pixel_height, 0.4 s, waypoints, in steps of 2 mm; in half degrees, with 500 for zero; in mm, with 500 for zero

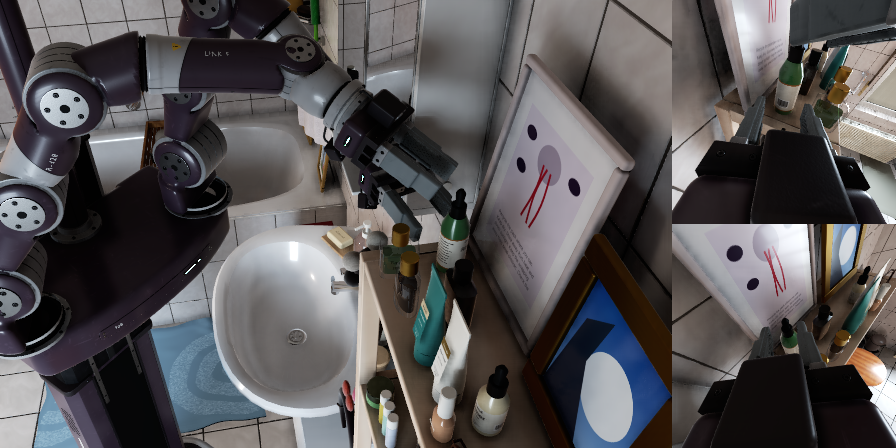R 122 468 624, 78 40 -49, -53 0 -85, 36. L 130 563 649, 46 17 -87, -88 0 -47, 52. Camera 2066, 0 66 75, 100 0 0

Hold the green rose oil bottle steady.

R437173800498500497500 L430222751499503499500
